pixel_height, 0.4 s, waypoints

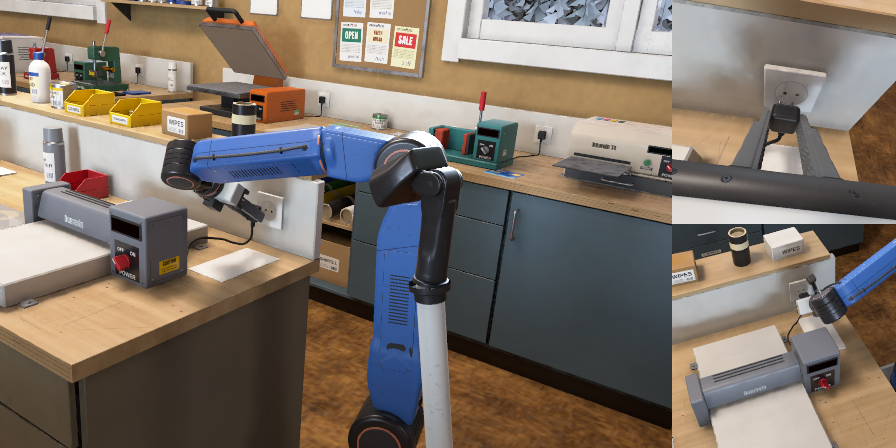R -173 484 1544, 47 57 67, 82 0 -57, 35. Camera 585, 2 30 95, 100 -7 0

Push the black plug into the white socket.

R252213101501499499466
